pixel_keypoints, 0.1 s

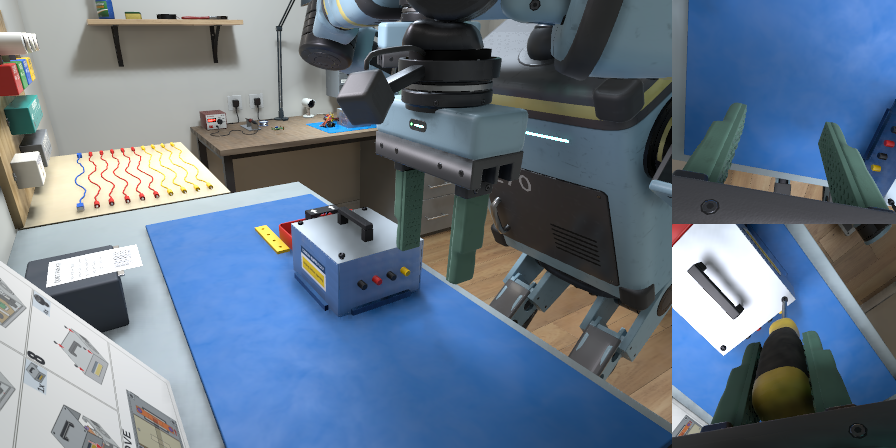R 109 -127 554, 1 90 43, 100 -3 5, 29. L 81 22 362, 2 92 40, -48 -35 81, 55. Base. Camera 365, -1 -92 -40

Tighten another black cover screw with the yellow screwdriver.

R589209506574360510590360500 L607318500 B500500500
